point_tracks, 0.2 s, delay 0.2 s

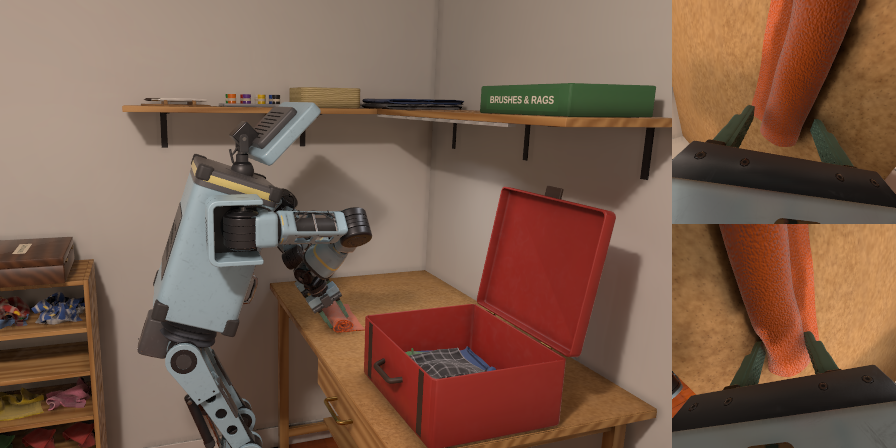R 5 327 1996, 48 82 31, 84 -54 11, 55. L -40 283 2157, 53 78 32, -80 59 -10, 80. Base. Camera 767, 2 -98 -21
0: (319.3, 290.7, 1.959)
1: (327.3, 324.2, 1.992)
2: (345.6, 312.1, 2.001)
10: (306.6, 274.9, 2.118)
11: (313.5, 307.4, 2.151)
12: (335.1, 291.3, 2.162)
base: (0.000, 0.000, 0.000)

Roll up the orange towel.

0: (319.4, 290.7, 1.959)
1: (327.4, 324.1, 1.992)
2: (345.7, 312.0, 2.001)
10: (305.2, 277.9, 2.120)
11: (314.9, 309.1, 2.155)
12: (333.9, 293.2, 2.163)
